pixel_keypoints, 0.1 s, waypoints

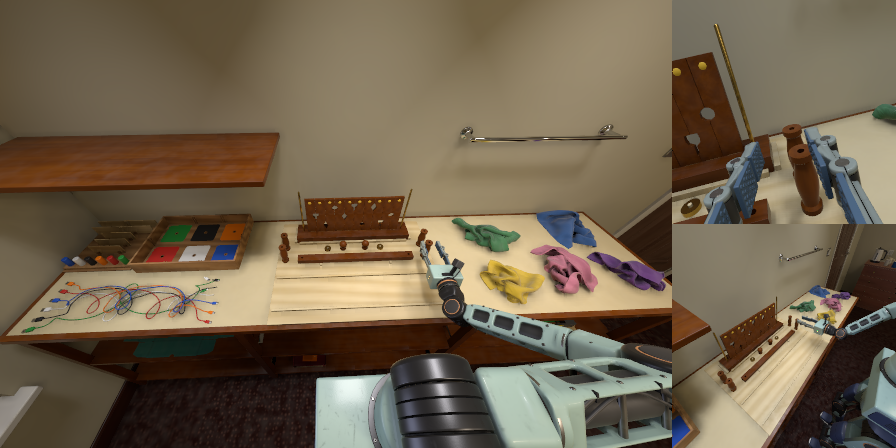R 371 89 875, 6 -59 81, 100 0 -7, 46. Base. Camera 814, 0 -71 -70

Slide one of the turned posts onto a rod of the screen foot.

R610571518589539517605538525 B500500500
